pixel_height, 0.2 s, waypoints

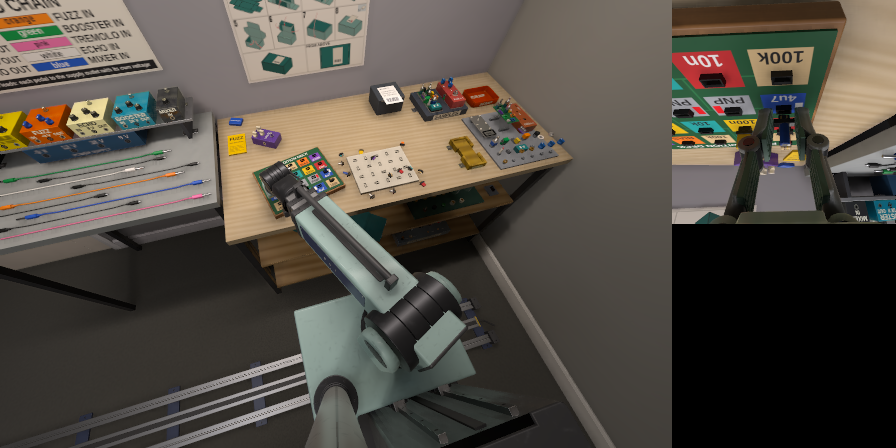R -221 732 542, -26 87 43, -87 -1 -50, 20. Base. Camera 790, 0 87 49, 100 0 0

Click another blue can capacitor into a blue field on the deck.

R274192050500500500480
